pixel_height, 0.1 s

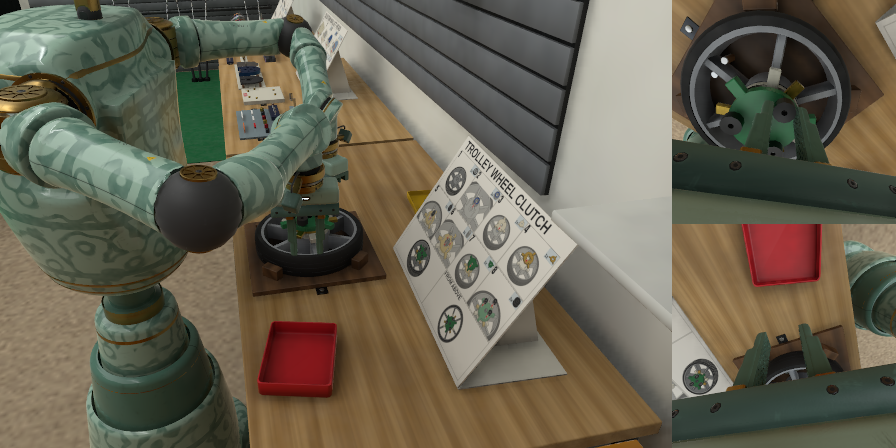R -57 517 792, 0 100 1, -100 0 -8, 33. L -33 573 1043, 0 100 0, 67 0 -75, 24. Base. Camera 679, -1 51 86, 100 1 0

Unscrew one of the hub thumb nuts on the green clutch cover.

R306245161 L323204105500452500476 B500500500
